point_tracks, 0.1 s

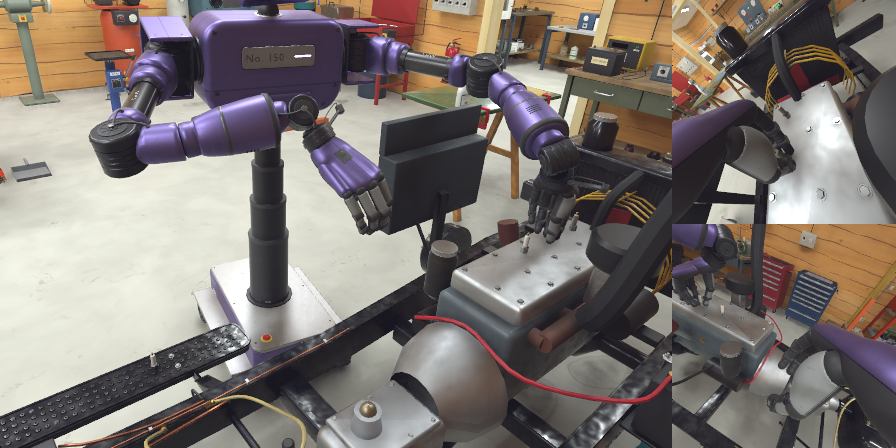R 91 -29 1450, 20 76 62, 69 34 -64, 66, tips 26 36 218, 37 128 220, 7 128 219, -22 129 212, -48 132 191. L 698 33 1654, -6 88 47, -53 37 -76, 9, tips 26 -64 218, 37 -97 219, 7 -101 220, -22 -93 213, -48 -97 191. Camera 1677, 5 -88 -47
0: (360.0, 178.5, 1.376)
1: (356.4, 208.0, 1.478)
2: (378.5, 218.0, 1.423)
3: (0.026, 0.036, 0.218)
4: (0.037, 0.128, 0.220)
5: (0.007, 0.128, 0.219)
6: (-0.022, 0.129, 0.212)
7: (-0.048, 0.132, 0.191)
10: (561.4, 199.5, 1.598)
11: (550.7, 234.9, 1.643)
12: (552.6, 231.4, 1.665)
13: (0.026, -0.064, 0.218)
14: (0.037, -0.097, 0.219)
15: (0.007, -0.101, 0.220)
16: (-0.022, -0.093, 0.213)
17: (-0.048, -0.097, 0.191)

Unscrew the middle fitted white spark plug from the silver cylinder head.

0: (360.0, 178.6, 1.375)
1: (356.3, 208.0, 1.478)
2: (378.6, 218.1, 1.423)
3: (0.026, 0.035, 0.218)
4: (0.036, 0.127, 0.220)
5: (0.007, 0.128, 0.220)
10: (561.6, 198.7, 1.596)
11: (551.7, 233.6, 1.645)
12: (551.7, 230.9, 1.662)
13: (0.028, -0.085, 0.211)
14: (0.036, -0.087, 0.215)
15: (0.008, -0.092, 0.216)
16: (-0.021, -0.094, 0.213)
